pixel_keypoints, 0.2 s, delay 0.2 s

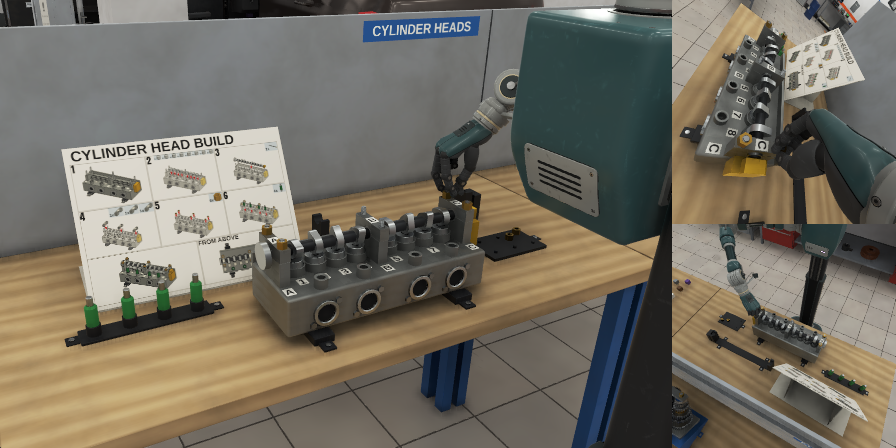R 234 -70 1283, -3 90 43, -99 4 -16, 0, tips 14 43 122, 26 49 124, 3 57 129, -10 42 59, -21 41 53. Base. Camera 640, 3 -91 -42

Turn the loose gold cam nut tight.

R618363500619449501603449498t501485502i499517502m502508497r500498505l500499503 B500500500
